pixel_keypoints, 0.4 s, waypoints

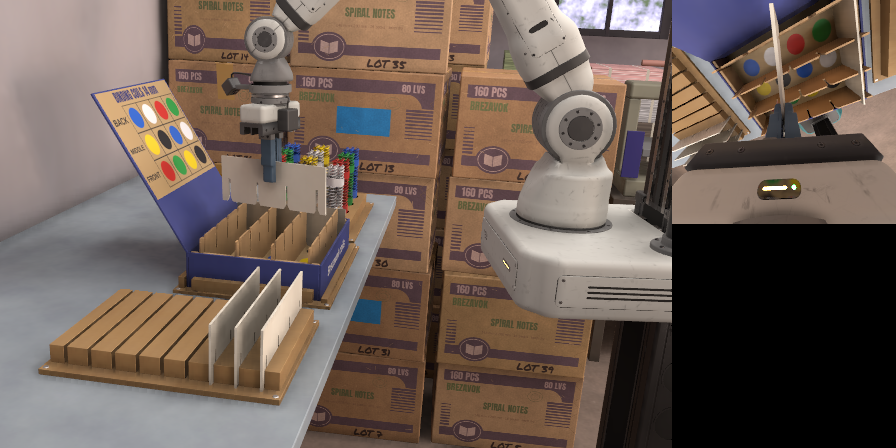R -109 -84 1248, -1 97 26, 50 -22 84, 2. Base. Camera 447, 4 -96 -28

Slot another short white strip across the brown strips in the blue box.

R445314565446415566448412564 B500500500
